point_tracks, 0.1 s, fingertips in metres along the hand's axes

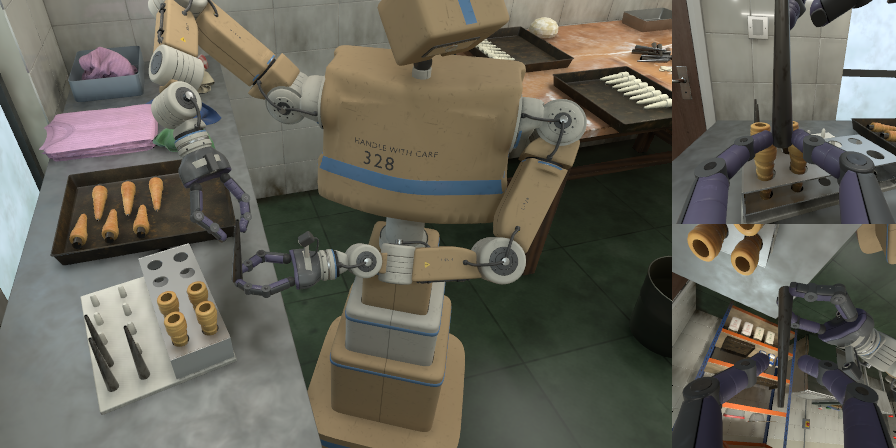R -187 9 907, 39 92 7, 72 -35 60, 26, tips 0 -22 146, 0 21 146. L -177 99 965, -98 11 -17, -20 -67 71, 15, tips 0 14 146, 0 -17 146. Base. Camera 863, 0 -77 -63
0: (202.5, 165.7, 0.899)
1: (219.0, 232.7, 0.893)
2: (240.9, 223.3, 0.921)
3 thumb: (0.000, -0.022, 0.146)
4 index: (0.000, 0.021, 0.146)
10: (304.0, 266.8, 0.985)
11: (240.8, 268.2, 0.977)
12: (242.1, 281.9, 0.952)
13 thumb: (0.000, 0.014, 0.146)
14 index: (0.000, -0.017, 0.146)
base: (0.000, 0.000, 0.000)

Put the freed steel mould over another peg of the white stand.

0: (205.9, 173.5, 0.900)
1: (222.3, 240.5, 0.895)
2: (244.3, 230.8, 0.923)
10: (303.9, 266.9, 0.986)
11: (241.0, 271.1, 0.972)
12: (241.7, 278.9, 0.958)
13 thumb: (0.000, 0.008, 0.144)
14 index: (0.000, -0.008, 0.143)
